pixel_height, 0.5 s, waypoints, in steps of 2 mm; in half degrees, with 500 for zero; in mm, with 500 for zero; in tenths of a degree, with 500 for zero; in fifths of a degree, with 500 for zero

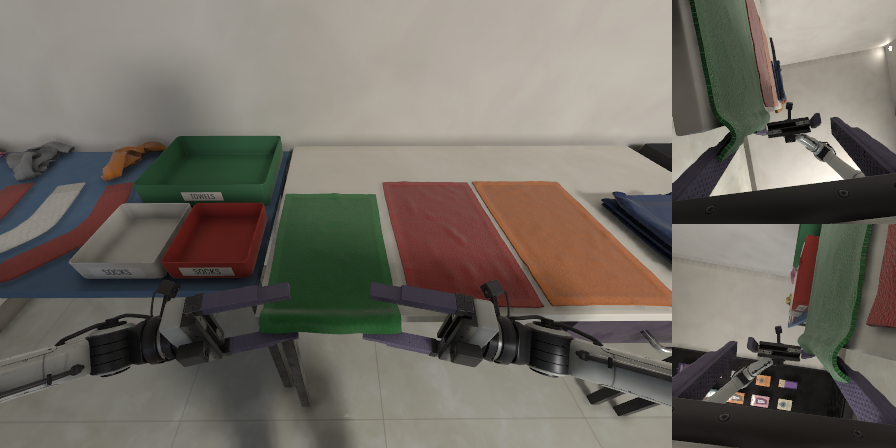R 61 411 222, -98 0 21, 0 100 2, 127. L -80 411 223, 98 0 21, 1 -100 -3, 127. Base. Head 0 43. Camera 1290, 0 68 73, 100 0 0

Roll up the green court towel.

R370335431540500491469 L287335431540500509469 B500500500
